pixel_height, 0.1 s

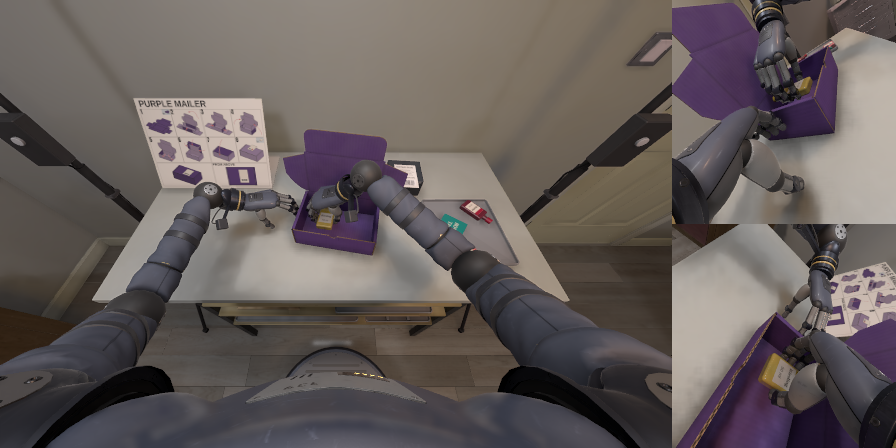R -32 556 414, 2 100 8, -98 0 18, 43, tips 15 17 124, 22 76 126, 4 76 125, -12 76 122, -27 73 109. L -171 587 438, 38 92 4, -88 37 -31, 77, tips 15 -1 124, 21 -93 126, 4 -93 125, -12 -94 121, -28 -95 107. Base. Head 0 54. Camera 919, 0 81 58, 100 0 0

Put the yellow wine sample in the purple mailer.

R325225326501500500485t500524494i499487498m500492499r500496499l500500500 L283218332500500500501t500500500i500500500m500500500l500500500 E499500
